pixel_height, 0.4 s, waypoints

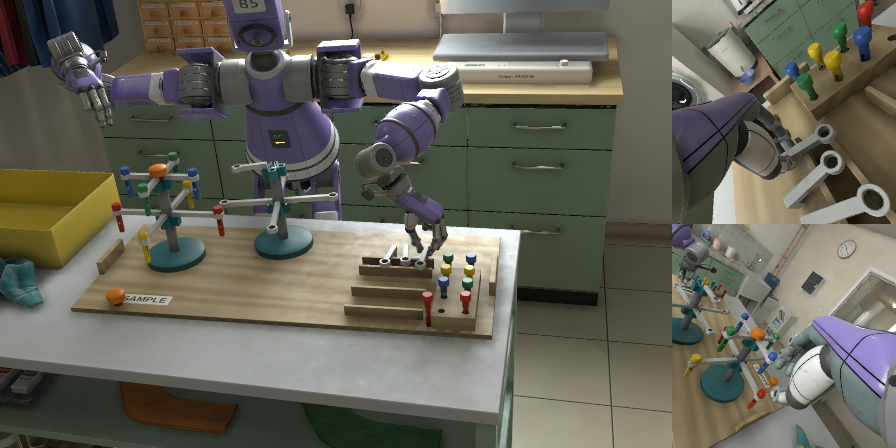R -604 630 1736, 18 93 -33, 46 -37 -80, 22, tips 15 29 124, 24 66 126, 6 65 126, -10 40 66. L 120 884 1475, 0 100 0, -95 0 30, 6, tips 15 -36 124, 23 -57 125, 6 -58 125, -10 -40 63. Base. Camera 934, -4 48 88, 100 9 0

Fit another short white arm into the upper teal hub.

R103121304500500500501t500500500i500500500m500500500r500500499 L424241065500501500494t502481493i498510496m499510495r500500495 B500500500
